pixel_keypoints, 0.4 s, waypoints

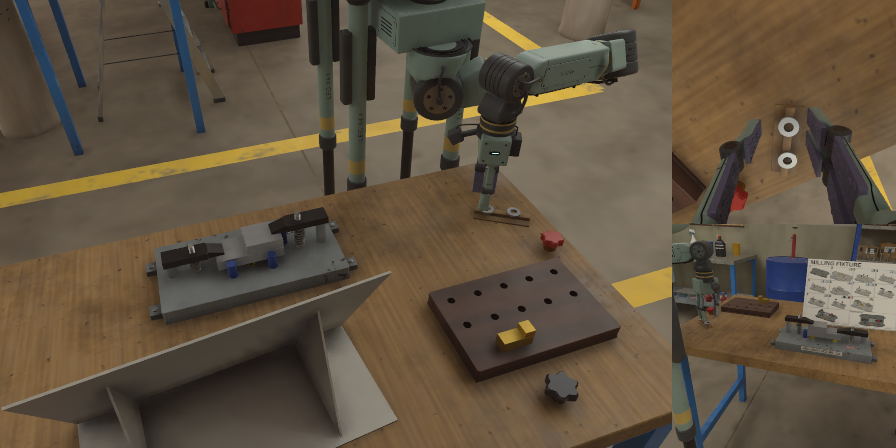R 295 -61 1103, 2 77 64, 20 -63 75, 48. Base. Camera 731, -2 -76 -65

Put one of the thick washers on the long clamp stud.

R662376504652468504652438504 B500500500
